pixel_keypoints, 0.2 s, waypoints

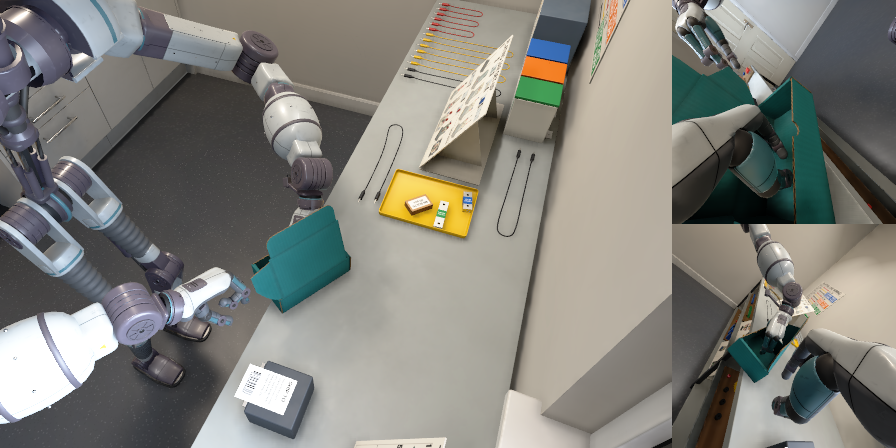R -221 185 1048, 37 56 74, 60 -76 27, 19, tips 21 30 153, 23 85 155, 9 54 93. L -69 110 1280, 30 72 63, 49 -68 55, 7, tips 19 -38 152, 24 -76 152, 9 -54 90. Base. Camera 1878, -1 -61 -79

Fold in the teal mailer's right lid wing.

R367587499392638498406614500t500498500i499502500m500500500 L459517507478555509472570506t503505501i499494502m500500500 B500500500
